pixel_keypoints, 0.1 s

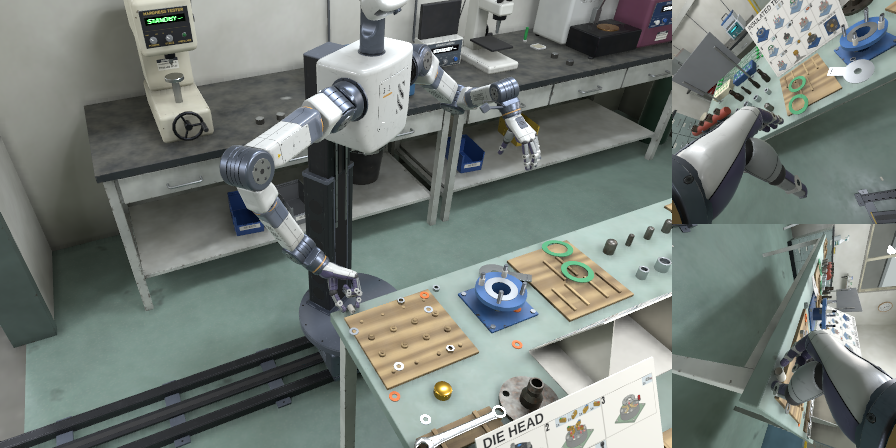R 39 230 1486, 25 97 -1, 92 -24 30, 14, tips 15 26 124, 15 68 125, 6 43 74, -10 40 66, -21 39 60. L 582 -213 1718, 1 79 61, -56 -50 66, 96, tips 15 12 123, 21 -106 124, 4 -106 125, -13 -107 122, -28 -104 102. Base. Camera 1906, -1 -79 -61

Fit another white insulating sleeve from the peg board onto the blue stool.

R502558500508621501517618499t500505500i500495500m500500500l500500500 L684352500 B500500500
